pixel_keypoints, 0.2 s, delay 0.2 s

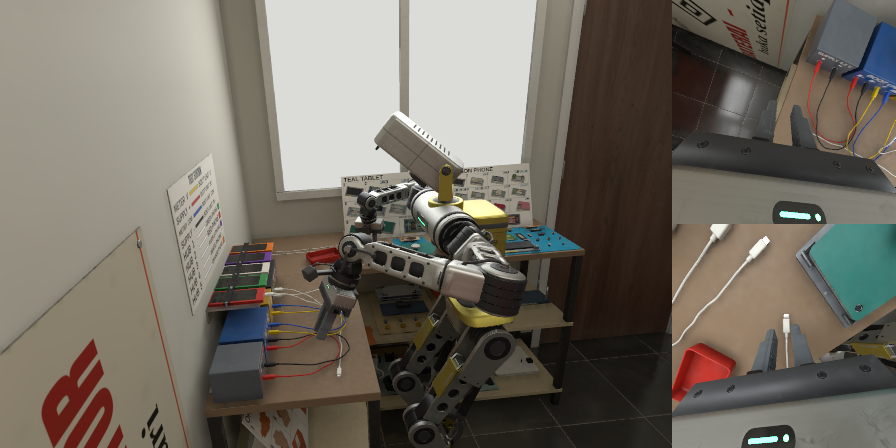R 149 87 1719, 13 85 50, 92 8 -38, 21. L -34 238 916, -37 90 23, -22 -32 92, 21. Base. Camera 740, -6 -94 -34

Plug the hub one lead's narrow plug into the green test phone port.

R531498504531533504539535501 L504588500
